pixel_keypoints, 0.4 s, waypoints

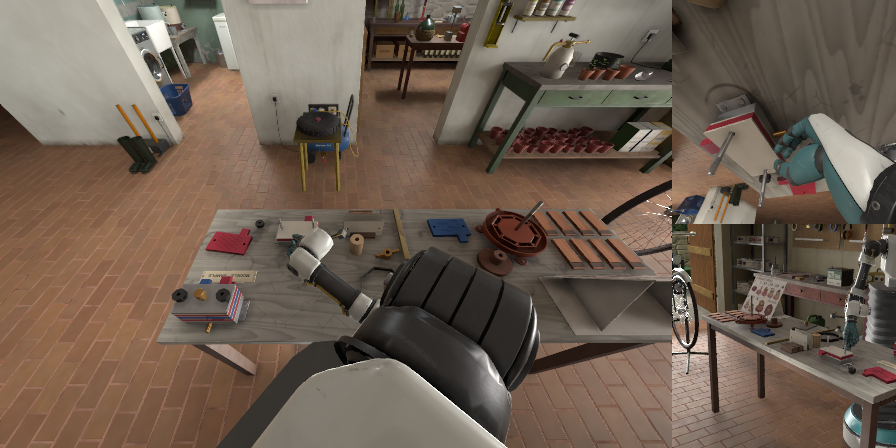R -145 56 827, -55 -43 72, 1 86 51, 7, tips 14 36 124, 23 58 126, 6 58 125, -10 41 60, -22 40 56. Base. Head -50 49. Camera 729, 0 -66 -75

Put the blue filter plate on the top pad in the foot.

R473550482459516486460529491t500500500i501500500m500500500r500499505l500500503 B500500500 E500500
